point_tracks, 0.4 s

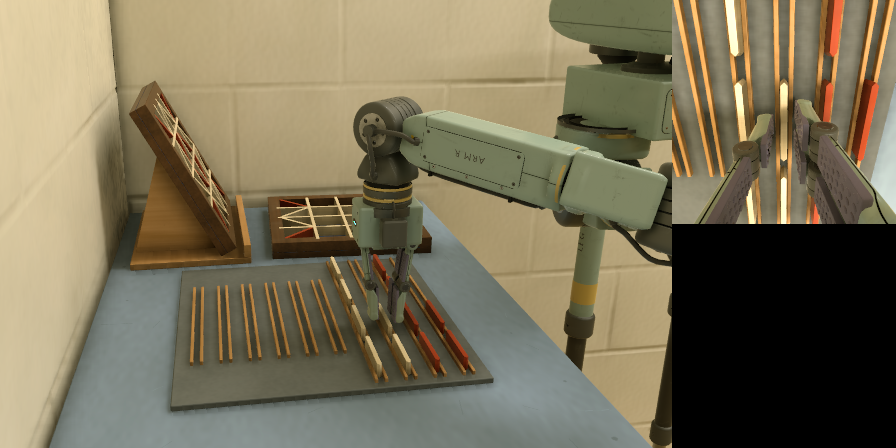R 66 110 984, 0 95 32, 99 -5 16, 18. Base. Camera 1281, 0 -95 -32
0: (385.7, 220.1, 0.946)
1: (369.9, 304.7, 0.981)
2: (396.9, 302.9, 0.987)
base: (0.000, 0.000, 0.000)

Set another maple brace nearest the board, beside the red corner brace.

0: (385.6, 222.1, 0.946)
1: (376.1, 306.1, 0.984)
2: (390.5, 305.1, 0.987)
